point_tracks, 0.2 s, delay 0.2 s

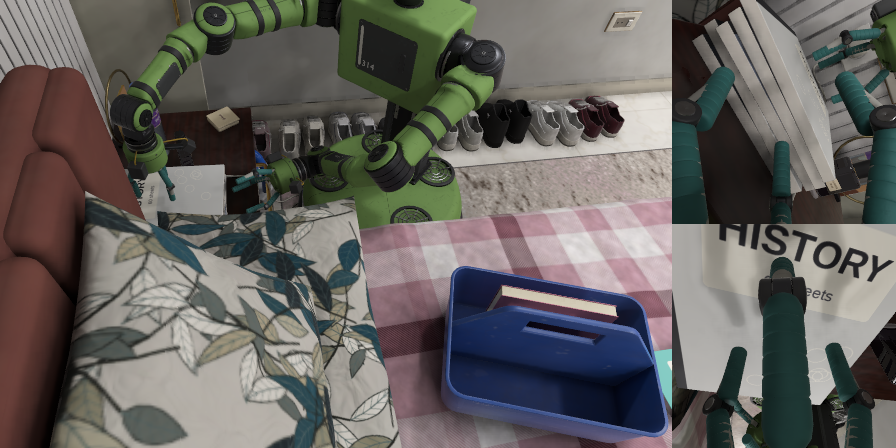R -421 -85 1191, -5 60 80, -81 -49 33, 80. L -234 -74 1237, -85 40 -35, 4 -60 -80, 80. Camera 1016, 5 -60 -80
0: (144.6, 151.0, 1.095)
1: (172.3, 197.2, 1.175)
2: (143.3, 177.4, 1.207)
10: (283.0, 175.0, 1.279)
11: (237.8, 179.3, 1.197)
12: (242.2, 205.6, 1.277)

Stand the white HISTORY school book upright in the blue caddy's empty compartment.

0: (144.6, 151.1, 1.095)
1: (172.3, 197.3, 1.175)
2: (143.3, 177.5, 1.207)
10: (283.5, 176.0, 1.279)
11: (238.3, 180.5, 1.197)
12: (242.7, 206.7, 1.277)
